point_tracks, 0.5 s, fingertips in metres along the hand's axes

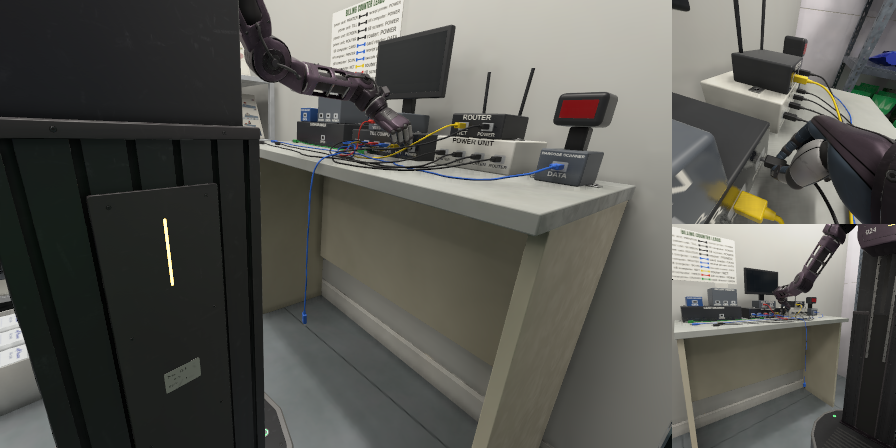R 194 -218 859, 38 74 55, 56 28 -78, 1, tips 12 30 104, 13 49 106, 6 38 52, -9 36 47, -18 35 43. Base. Camera 939, 6 -95 -31
0: (392.4, 104.2, 0.793)
1: (401.7, 144.9, 0.867)
2: (407.3, 145.5, 0.851)
3 thumb: (0.012, 0.030, 0.104)
4 index: (0.013, 0.049, 0.106)
5 middle: (0.006, 0.038, 0.052)
6 ring: (-0.009, 0.036, 0.047)
7 little: (-0.018, 0.035, 0.043)
base: (0.000, 0.000, 0.000)

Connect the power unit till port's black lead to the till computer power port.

0: (393.1, 104.7, 0.805)
1: (403.9, 144.8, 0.875)
2: (408.7, 145.4, 0.859)
3 thumb: (0.017, 0.052, 0.094)
4 index: (0.017, 0.026, 0.095)
5 middle: (0.006, 0.038, 0.053)
6 ring: (-0.009, 0.035, 0.047)
